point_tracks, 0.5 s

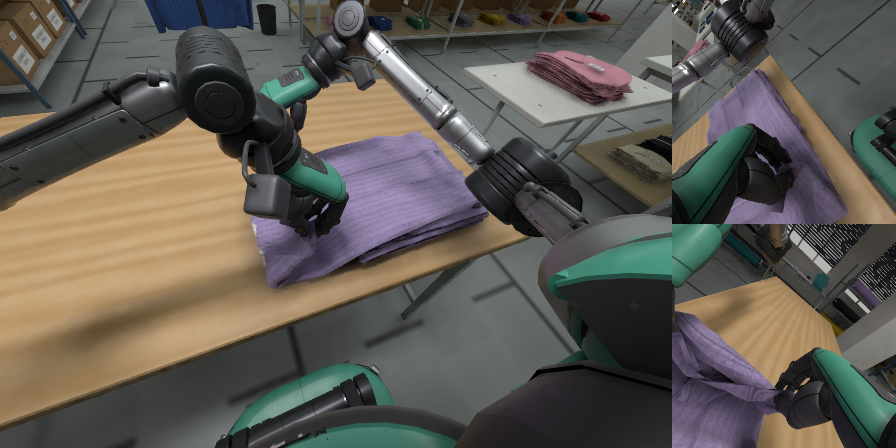R -110 -151 471, -24 62 74, -90 14 -41, 1, tips 16 42 122, 21 59 125, 4 58 124, -12 55 122, -27 56 109. L -40 8 366, -25 61 75, -90 14 -42, 2, tips 16 -41 123, 21 -58 125, 4 -58 125, -13 -54 121, -28 -56 109. Base. Head -22 44. Camera 426, 8 -58 -81
0: (283.2, 78.5, 0.382)
1: (283.3, 144.6, 0.476)
2: (272.2, 144.6, 0.467)
3: (0.016, 0.042, 0.122)
4: (0.021, 0.059, 0.125)
5: (0.004, 0.058, 0.124)
6: (-0.012, 0.055, 0.122)
7: (-0.027, 0.056, 0.109)
10: (325.8, 164.7, 0.276)
11: (301.1, 229.5, 0.362)
12: (315.1, 227.2, 0.371)
13: (0.016, -0.041, 0.123)
14: (0.021, -0.058, 0.125)
15: (0.004, -0.058, 0.125)
16: (-0.013, -0.054, 0.121)
17: (-0.028, -0.056, 0.109)
base: (0.000, 0.000, 0.000)
head: (-0.383, 0.769)

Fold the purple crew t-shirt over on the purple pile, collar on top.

0: (286.4, 78.4, 0.384)
1: (285.0, 144.2, 0.477)
2: (274.7, 144.2, 0.469)
3: (0.017, 0.051, 0.118)
4: (0.020, 0.052, 0.123)
5: (0.004, 0.056, 0.123)
6: (-0.012, 0.054, 0.122)
7: (-0.028, 0.057, 0.109)
10: (329.7, 163.9, 0.279)
11: (304.2, 228.8, 0.363)
12: (316.7, 226.8, 0.372)
13: (0.017, -0.052, 0.118)
14: (0.021, -0.049, 0.122)
15: (0.005, -0.054, 0.124)
base: (0.002, -0.112, -0.002)
head: (-0.382, 0.769)
